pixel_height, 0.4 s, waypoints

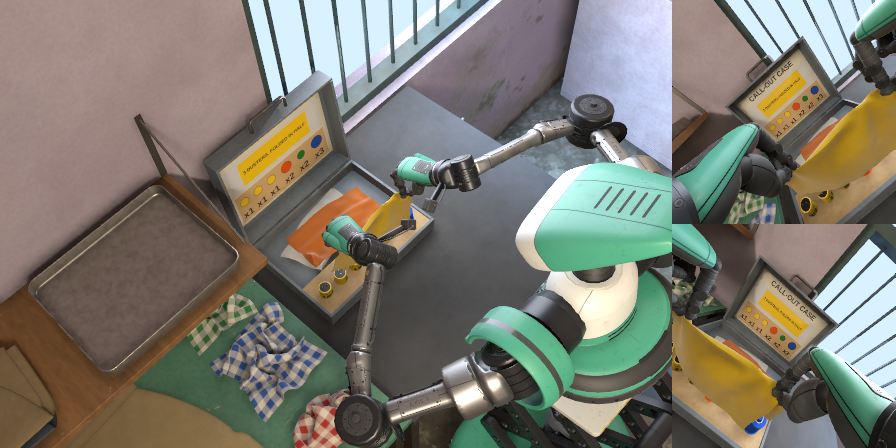R 12 1518 1083, -21 97 14, -77 -25 58, 0, tips 13 42 121, 23 42 123, 6 55 122, -10 43 56, -22 42 51. L -127 1518 951, -15 96 21, 57 26 -78, 0, tips 14 -41 122, 24 -46 124, 5 -53 122, -10 -43 56, -22 -41 51. Base. Camera 1751, -8 83 55, 100 10 0

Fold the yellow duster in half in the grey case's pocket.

R402191232500500500500t506522489i495490495m499491496r500500500l500500500 L344242232500500500500t505474487i493513493m501509495r500500500l500500500 B500500500
